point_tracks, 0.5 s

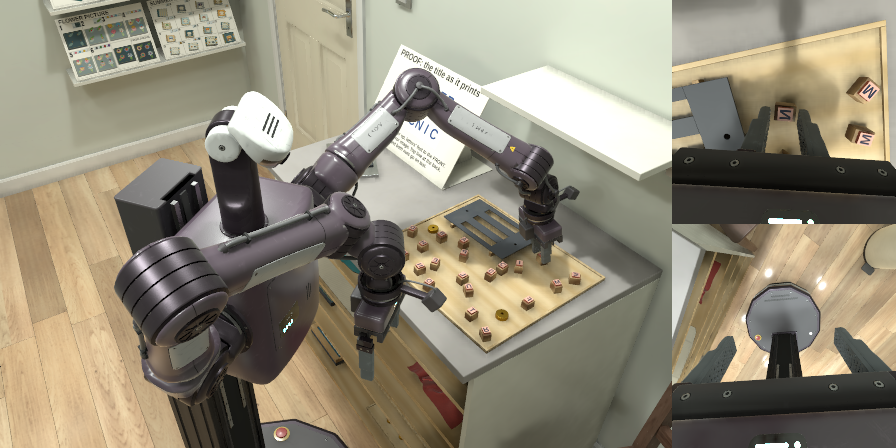R 73 200 997, 4 79 62, -39 58 -71, 110. L 492 70 1448, 25 72 65, 29 58 -76, 30. Base. Camera 1004, -4 -79 -62
0: (379.8, 292.2, 0.923)
1: (392.3, 317.2, 1.043)
2: (365.3, 374.1, 0.950)
10: (538.6, 215.5, 1.371)
11: (546.0, 258.5, 1.429)
12: (534.6, 245.7, 1.467)
base: (0.000, 0.000, 0.000)

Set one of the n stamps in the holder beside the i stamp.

0: (379.6, 292.3, 0.923)
1: (392.3, 317.2, 1.043)
2: (365.3, 374.3, 0.950)
10: (538.3, 217.4, 1.373)
11: (544.3, 258.6, 1.437)
12: (536.0, 249.1, 1.465)
